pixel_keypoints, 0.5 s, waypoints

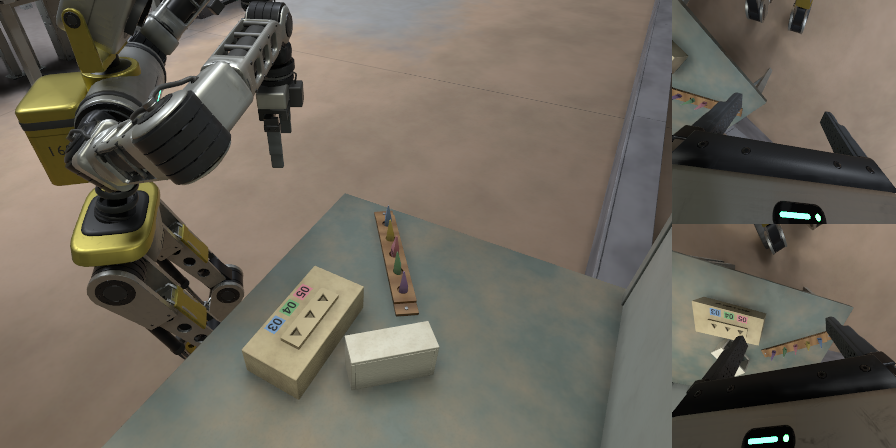R -99 -149 832, 2 76 65, 4 -65 76, 110. L -156 -348 997, 2 76 65, -19 -64 75, 110. Base. Camera 728, -2 -76 -65

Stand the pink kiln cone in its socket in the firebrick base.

R495349563478457573515408545 L421176500 B500500500
